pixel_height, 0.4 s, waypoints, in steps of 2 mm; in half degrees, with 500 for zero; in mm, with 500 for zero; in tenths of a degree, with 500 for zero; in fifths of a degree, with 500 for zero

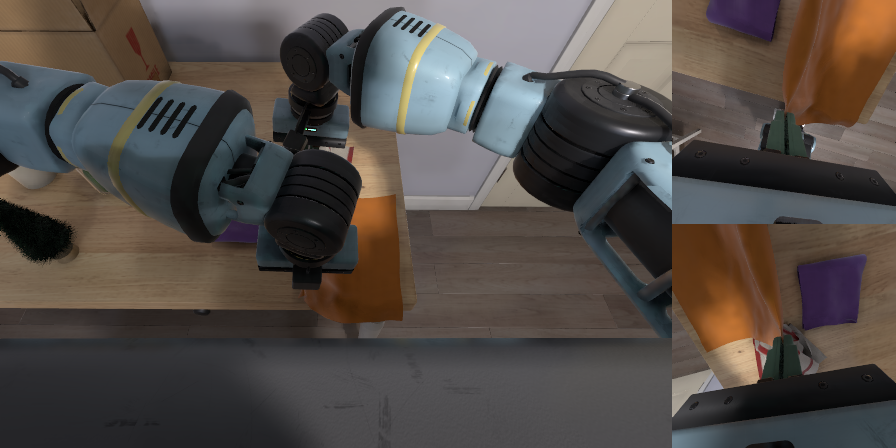R -51 442 393, -13 99 -2, -99 -13 1, 2. L -46 437 190, -13 98 13, 99 13 2, 2. Base. Head 0 58. Camera 1337, 0 85 53, 100 0 0

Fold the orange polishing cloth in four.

R311166448500501501498 L307270450500501501498 B500500500
